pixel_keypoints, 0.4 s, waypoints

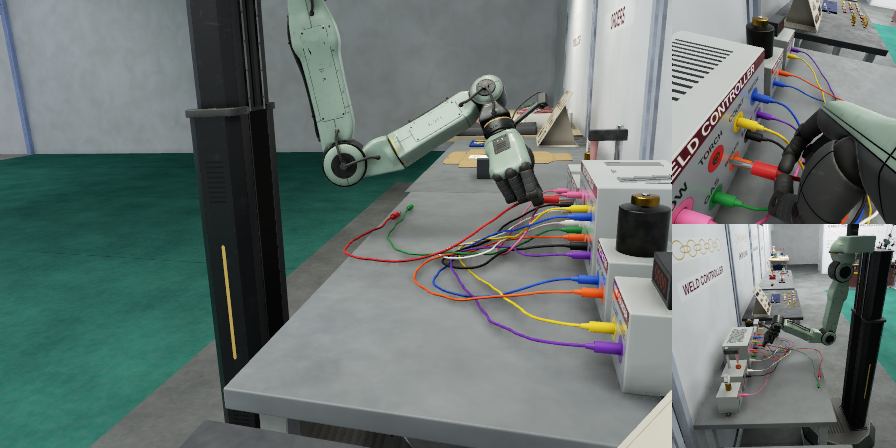R 409 -40 1115, 49 86 17, -38 38 -84, 0, tips 23 44 129, 26 64 131, 8 54 76, -14 52 68. Base. Camera 364, -5 -97 -25

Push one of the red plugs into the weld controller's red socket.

R678394500704467503703474498t500505497i500495497m500500499r500500499 B500500500
